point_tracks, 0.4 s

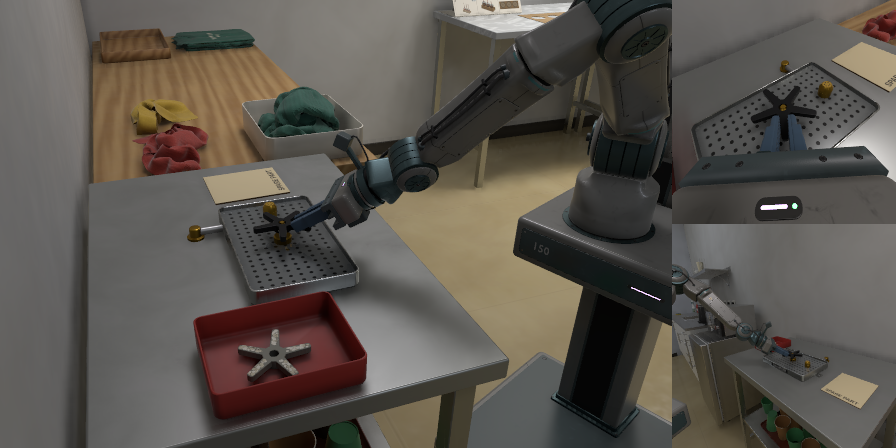R -60 -4 1044, -81 40 43, 22 -47 86, 11. Camera 561, 0 -88 -48
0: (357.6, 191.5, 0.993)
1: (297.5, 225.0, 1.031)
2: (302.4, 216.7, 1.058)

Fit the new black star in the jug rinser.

0: (357.7, 194.8, 0.996)
1: (298.7, 226.6, 1.039)
2: (301.9, 221.1, 1.056)
